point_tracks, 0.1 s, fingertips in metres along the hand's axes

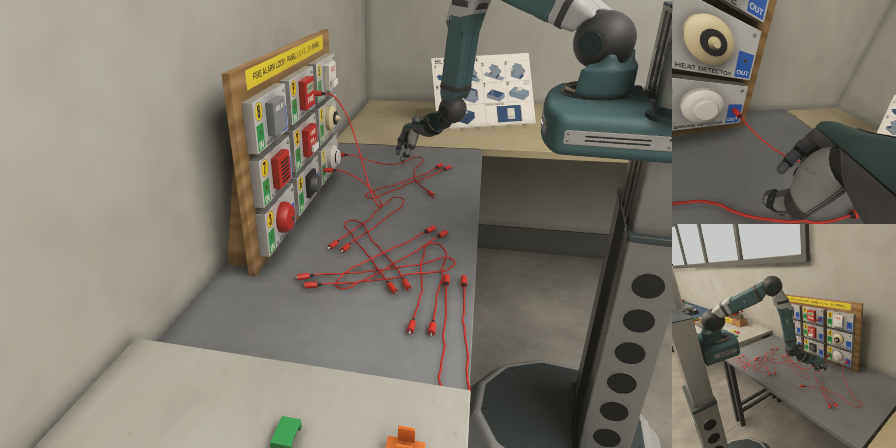R 201 -215 1610, -38 81 46, -24 -56 79, 14, tips 15 27 124, 16 67 125, 6 44 75. Base. Camera 1442, -4 -89 -45
0: (417.5, 118.6, 1.555)
1: (402.0, 156.0, 1.597)
2: (398.2, 151.0, 1.623)
3 thumb: (0.015, 0.027, 0.124)
4 index: (0.016, 0.067, 0.125)
5 middle: (0.006, 0.044, 0.075)
base: (0.000, 0.000, 0.000)

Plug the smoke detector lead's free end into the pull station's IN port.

0: (417.9, 119.9, 1.525)
1: (409.0, 158.6, 1.580)
2: (402.6, 153.0, 1.603)
